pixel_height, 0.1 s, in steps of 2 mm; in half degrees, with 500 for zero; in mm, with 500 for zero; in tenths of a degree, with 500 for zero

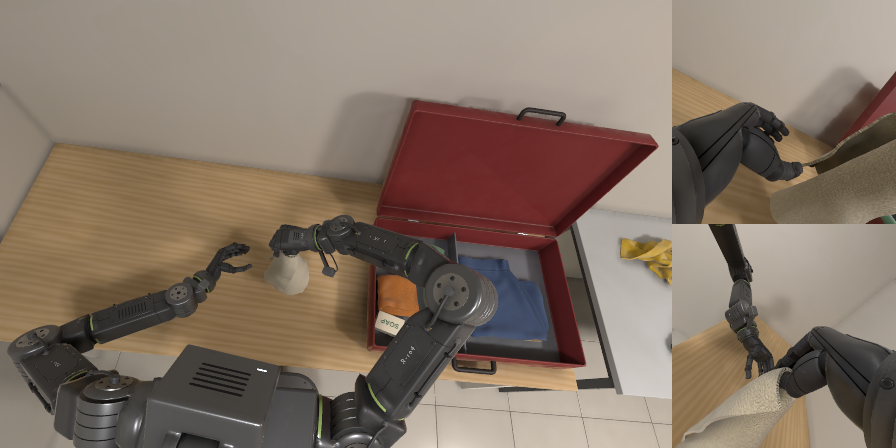R -49 835 331, -34 94 3, -93 -34 10, 0, tips 11 30 103, 17 37 104, 3 40 106, -11 39 103, -23 40 92. L -142 963 364, 93 27 24, 25 0 -97, 40, tips 12 -13 104, 17 -66 105, 3 -66 105, -11 -66 102, -23 -68 92. Base. Camera 1965, 11 89 45, 99 -12 0

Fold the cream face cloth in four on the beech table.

R277252565t505528486i498485492m501490493r500500500l500501500 L255256503499495502498t500499500i500501500m500501500r500501500l500501500 B500500500
